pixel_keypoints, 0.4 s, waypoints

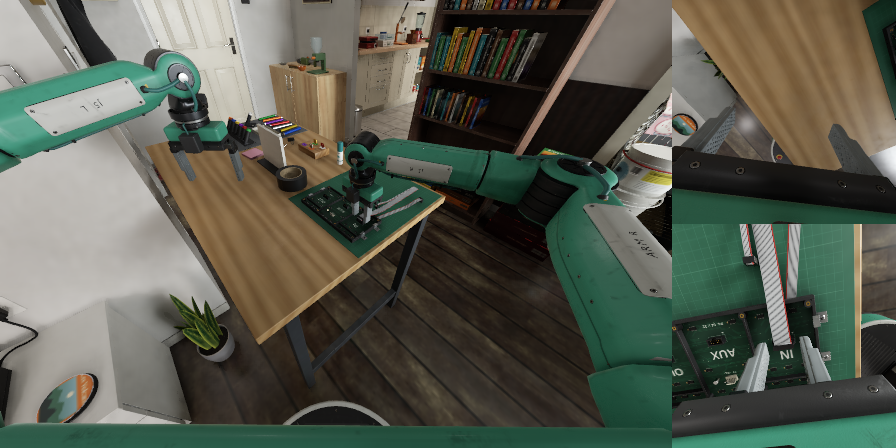R 76 -29 680, 6 69 72, 65 52 -55, 37. L -295 -120 548, 0 73 69, 100 1 -1, 110. Camera 485, 0 -73 -69

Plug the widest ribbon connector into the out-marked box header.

R525440511 L358350500406426500353425500
